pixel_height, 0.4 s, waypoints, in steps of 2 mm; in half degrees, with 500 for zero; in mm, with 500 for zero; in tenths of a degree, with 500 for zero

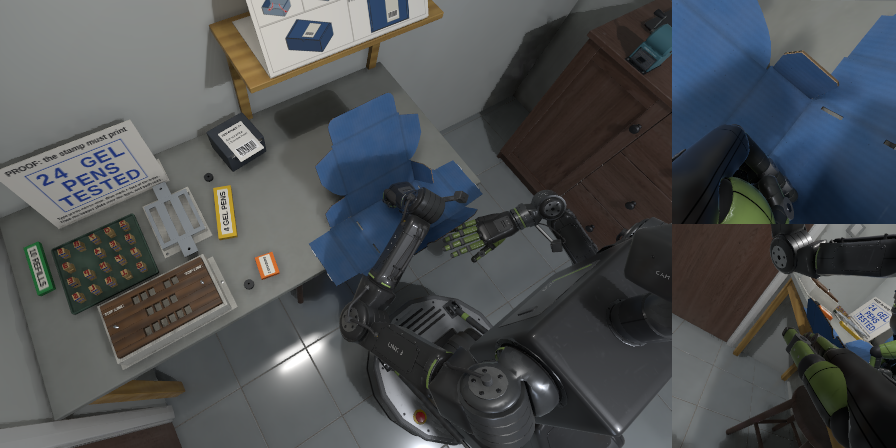R 433 946 349, -31 94 -11, -89 -33 -30, 29, tips 56 104 74, 27 144 96, 4 153 102, -18 145 97, -38 120 89. L 235 912 449, 3 100 -8, 23 -9 -97, 0, tips 21 -44 80, 17 -48 124, 6 -44 74, -10 -40 67, -22 -39 60. Base. Camera 1668, 5 91 40, 100 -6 0

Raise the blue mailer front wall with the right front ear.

R462236366500501500500t500500500i501500500r500500500l497504491 L400211373498501500500t500500500i496486503m500501500r500500500l500500501 B500500500
